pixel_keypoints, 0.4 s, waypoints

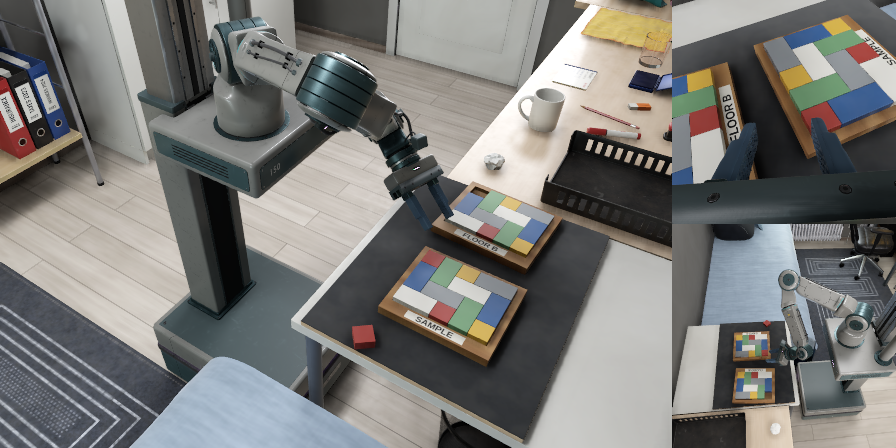R 204 -12 1146, 48 87 -8, -80 40 -44, 49. Base. Camera 852, 0 -74 -67

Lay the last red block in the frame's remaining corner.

R541465428572551411538561424 B500500500
